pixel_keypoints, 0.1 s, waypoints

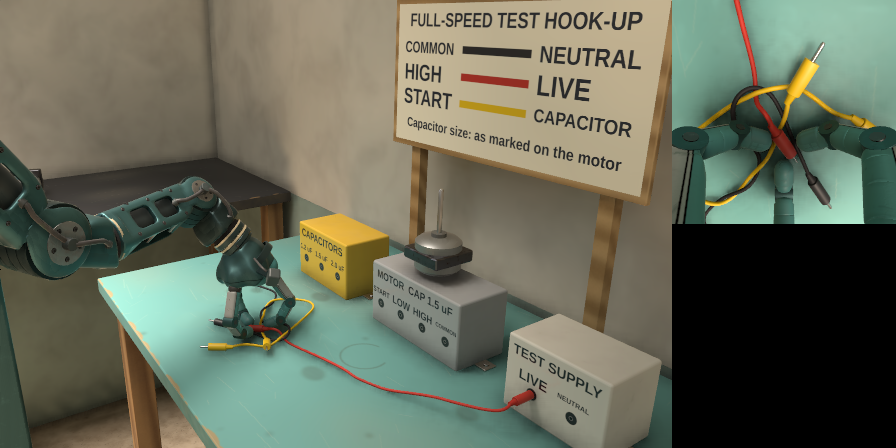R -134 178 1031, 10 96 28, -99 12 -6, 27, tips 0 -22 137, 19 11 136, -19 11 137. Base. Camera 1341, 0 -95 -32

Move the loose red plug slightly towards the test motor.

R410553499434651499403656498t500501499i499500500m500500499 B500500500
